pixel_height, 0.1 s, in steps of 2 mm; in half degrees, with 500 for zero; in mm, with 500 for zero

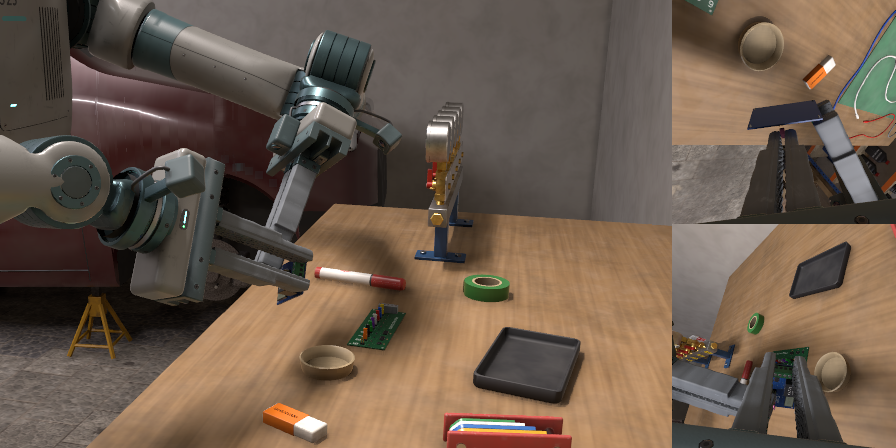R -38 238 727, 70 45 55, -10 83 -55, 19. L -67 242 768, -28 75 -60, 42 -46 -78, 4. Camera 1202, 0 25 97, 100 -1 0

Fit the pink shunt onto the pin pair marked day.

R294268482500500500481 L269259480499501502496
